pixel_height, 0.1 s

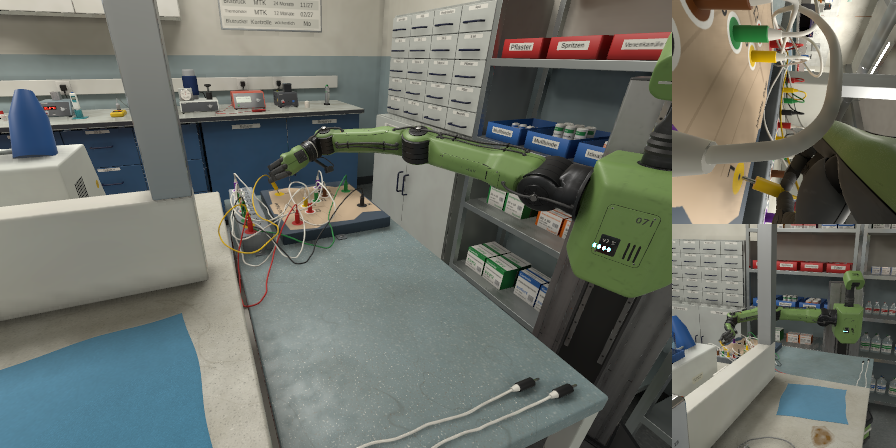R -200 339 962, -86 52 0, -11 -18 -98, 0, tips 16 37 107, 19 52 108, 7 45 63, -11 43 56. Base. Camera 411, 0 45 89, 100 -1 0

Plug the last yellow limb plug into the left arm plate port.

R268181068500500500501t502508496i502493496m500500500r500500500 B500500500
